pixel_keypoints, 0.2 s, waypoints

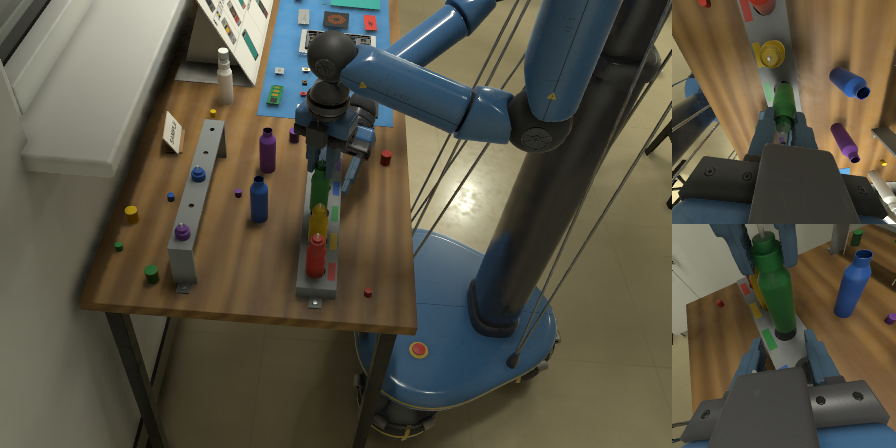R -10 -78 1183, -36 91 -19, -92 -33 20, 50. L -24 -103 1089, -8 67 74, -91 -35 22, 24. Base. Camera 891, 8 -67 -74

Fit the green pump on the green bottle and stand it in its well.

R516356500 L491332502481410500492416506 B499501501
